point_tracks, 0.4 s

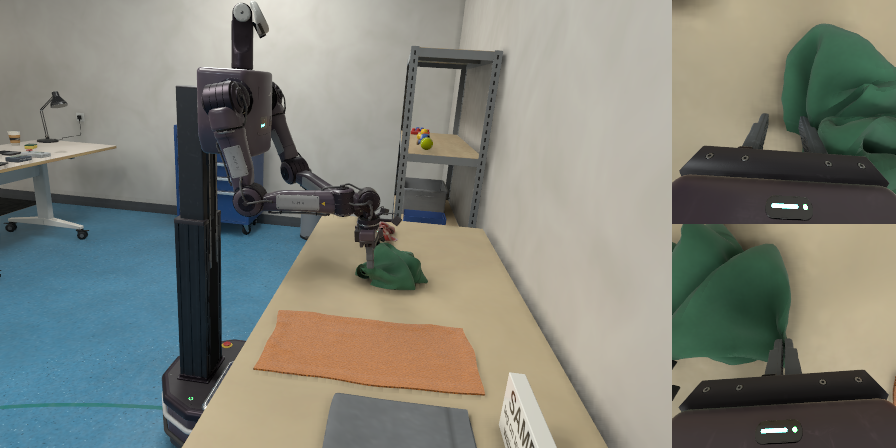R 109 126 1455, 5 96 28, -20 28 -94, 3. L 141 117 1677, 23 86 45, 52 28 -80, 43. Base. Camera 1417, 6 -95 -29
0: (368.2, 226.5, 1.422)
1: (369.9, 261.6, 1.465)
2: (369.0, 264.2, 1.444)
10: (367.2, 226.8, 1.622)
11: (379.1, 258.1, 1.651)
12: (368.8, 252.2, 1.702)
base: (0.000, 0.000, 0.000)

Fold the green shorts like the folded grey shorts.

0: (368.2, 226.5, 1.421)
1: (370.0, 261.7, 1.465)
2: (369.1, 264.3, 1.444)
10: (368.1, 227.2, 1.622)
11: (380.0, 258.5, 1.650)
12: (369.6, 252.6, 1.702)
